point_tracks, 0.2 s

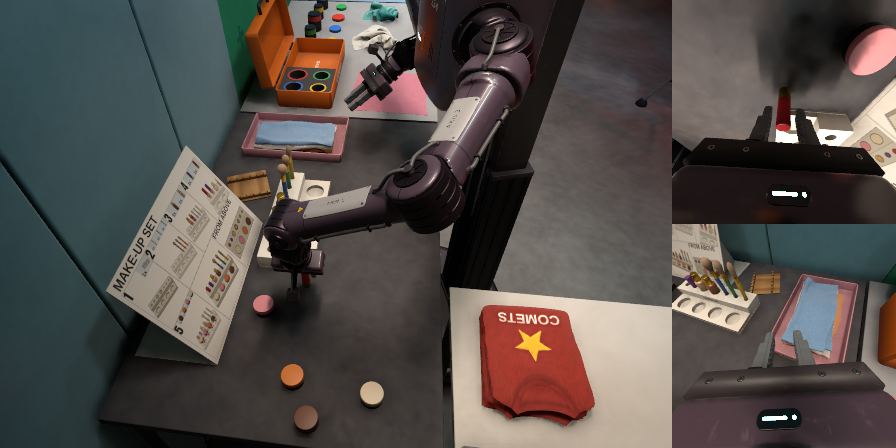R 44 -359 1392, -76 58 27, -30 -70 65, 26. L -75 114 1117, 7 35 94, -99 -7 10, 33. Base. Camera 963, -3 -67 -74
0: (381.7, 75.1, 1.360)
1: (352.2, 106.4, 1.377)
2: (347.2, 98.1, 1.407)
10: (295.9, 256.7, 1.005)
11: (292.6, 269.8, 1.120)
12: (314.5, 271.7, 1.115)
base: (0.000, 0.000, 0.000)

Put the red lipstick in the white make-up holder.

0: (381.7, 75.1, 1.359)
1: (352.3, 106.3, 1.377)
2: (347.3, 98.1, 1.407)
10: (296.0, 256.7, 1.006)
11: (293.3, 269.9, 1.121)
12: (314.0, 271.6, 1.116)
